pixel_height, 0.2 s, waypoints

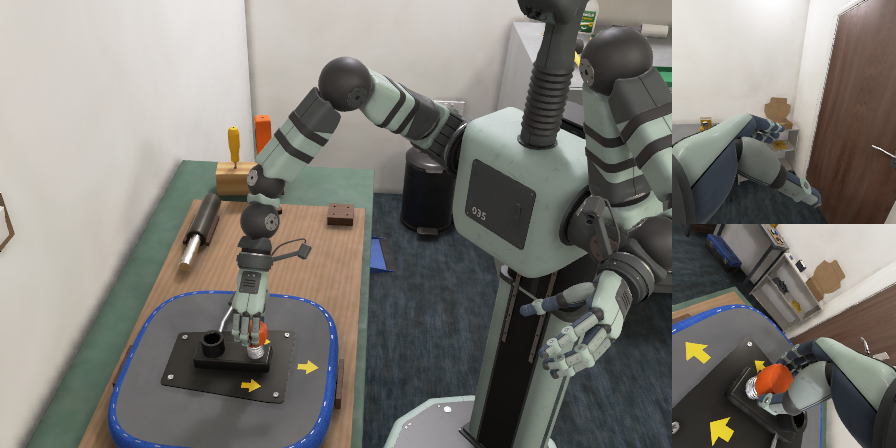R -131 832 836, -3 100 -2, -14 -2 -99, 42, tips 13 10 105, 18 63 105, 3 65 106, -10 63 102. L 243 523 531, -88 47 -7, 5 23 97, 81, tips 13 10 103, 18 -89 104, 3 -89 105, -11 -90 102. Base. Camera 992, 1 58 82, 100 -2 0

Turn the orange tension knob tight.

R255330160500500500484t500514498i499494499m500495498r500496500 L537330469500500500500 B500500500
